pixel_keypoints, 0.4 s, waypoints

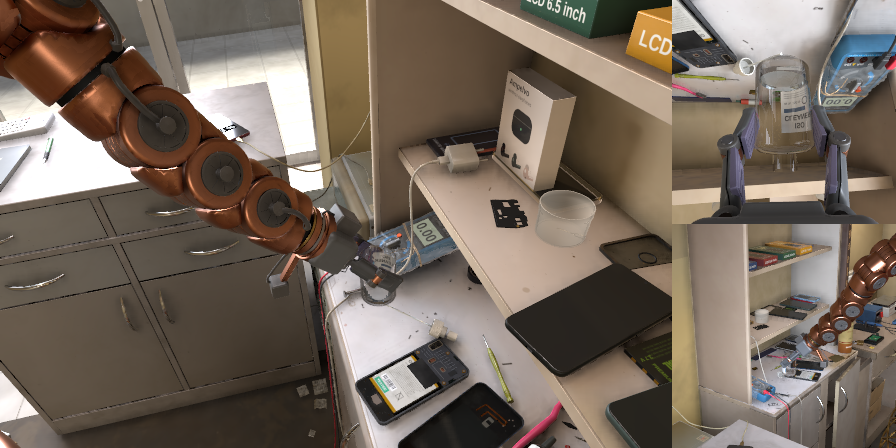R 65 62 664, 71 37 60, -34 -56 75, 52. Camera 1266, -8 -79 -61

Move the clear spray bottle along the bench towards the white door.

R469560551537622549519577541
